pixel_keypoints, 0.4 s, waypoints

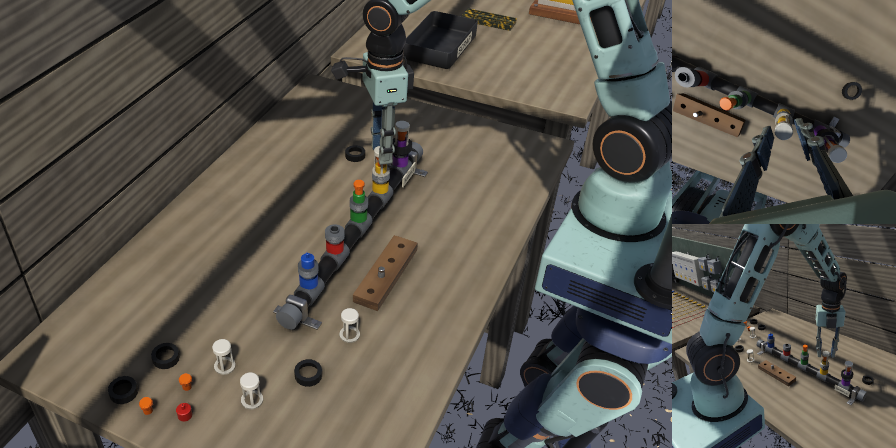R 89 -151 1477, 1 76 65, -22 -64 74, 39. Base. Camera 1004, -1 -76 -65

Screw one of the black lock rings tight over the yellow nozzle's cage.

R548286491551385486540351496 B500500500
